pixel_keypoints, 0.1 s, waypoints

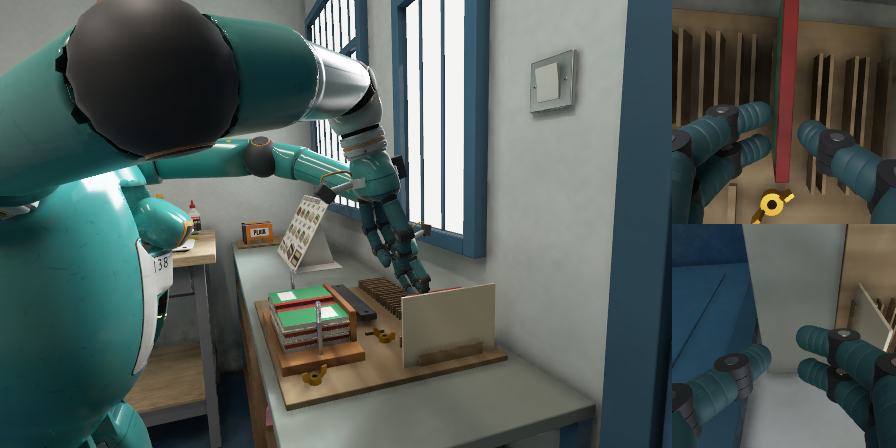R 85 45 539, 30 93 20, -29 -12 95, 15, tips 0 -17 145, 12 16 147, -12 16 147. L 184 148 843, 39 90 18, 30 6 -95, 16, tips 0 17 145, 12 -16 146, -12 -16 147. Base. Camera 392, -4 -99 -15

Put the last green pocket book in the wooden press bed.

R535423499566549495553541503t500500500i500500500m500500500 L562531501584605508579601494t500492500i500506500m500508500 B500500500
